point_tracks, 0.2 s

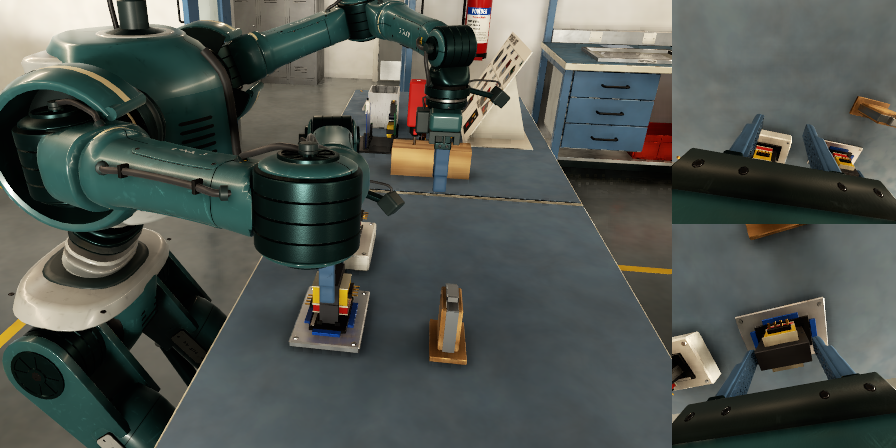R -6 79 840, 0 90 43, -15 42 -89, 77. L 171 -78 958, -1 90 43, -15 43 -89, 55. Base. Camera 505, 1 -90 -43
0: (331.2, 201.2, 0.789)
1: (335.9, 261.1, 0.884)
2: (325.8, 294.9, 0.797)
10: (444.9, 104.4, 0.907)
11: (438.7, 184.4, 0.925)
12: (438.2, 168.4, 0.992)
base: (0.000, 0.000, 0.000)

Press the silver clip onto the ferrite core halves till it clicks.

0: (331.2, 197.1, 0.786)
1: (335.9, 257.7, 0.881)
2: (325.8, 291.2, 0.794)
